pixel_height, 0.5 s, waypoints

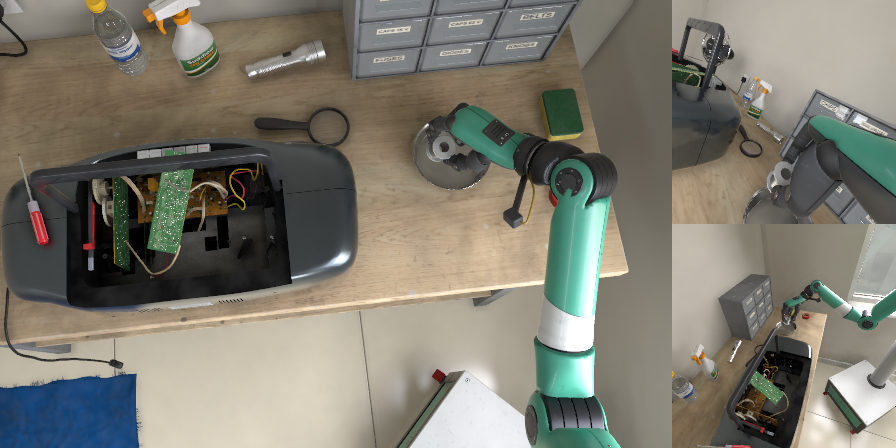R 184 986 405, -32 93 19, -60 -35 72, 15, tips 23 32 153, 24 79 154, 9 55 79. Camera 1122, 0 97 26, 100 0 0

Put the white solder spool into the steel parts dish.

R452143087478507480485t501511498i501489497m500499501
